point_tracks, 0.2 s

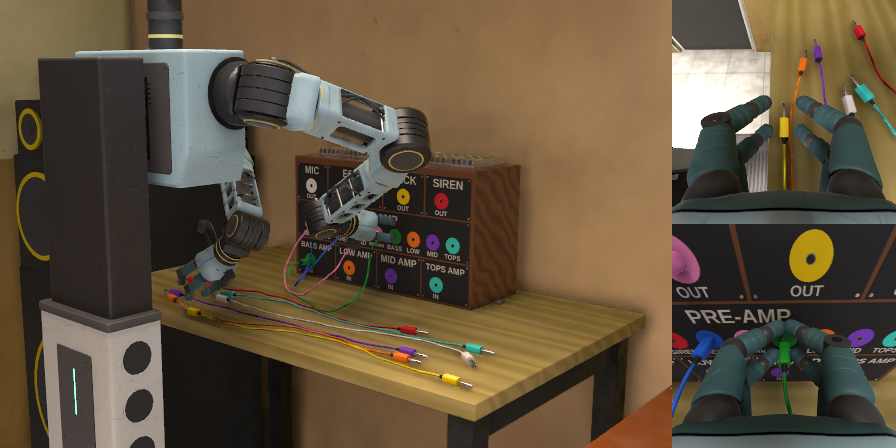R 113 11 1934, 65 10 76, 75 12 -65, 0, tips 18 -6 130, 19 7 131, -19 13 131, -19 -13 131. L -294 130 1804, -57 53 63, 68 -13 72, 24, tips 19 20 131, 19 -21 131, -19 -20 131, -19 20 131. Base. Camera 511, 0 -98 -18
0: (351.7, 222.8, 1.843)
1: (382.1, 227.5, 1.941)
2: (389.1, 228.6, 1.928)
3: (0.018, -0.006, 0.130)
4: (0.019, 0.007, 0.131)
5: (-0.019, 0.013, 0.131)
6: (-0.019, -0.013, 0.131)
10: (221.5, 256.3, 1.727)
11: (202.1, 283.3, 1.820)
12: (185.0, 287.2, 1.788)
13: (0.019, 0.020, 0.131)
14: (0.019, -0.021, 0.131)
15: (-0.019, -0.020, 0.131)
16: (-0.019, 0.020, 0.131)
base: (0.000, 0.000, 0.000)

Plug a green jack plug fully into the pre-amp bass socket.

0: (351.1, 223.5, 1.841)
1: (381.5, 228.0, 1.939)
2: (388.6, 229.1, 1.926)
3: (0.018, -0.003, 0.129)
4: (0.019, 0.004, 0.129)
5: (-0.019, 0.008, 0.129)
6: (-0.019, -0.008, 0.130)
10: (221.5, 256.3, 1.728)
11: (202.2, 283.3, 1.820)
12: (185.1, 287.2, 1.788)
13: (0.019, 0.021, 0.131)
16: (-0.019, 0.020, 0.132)
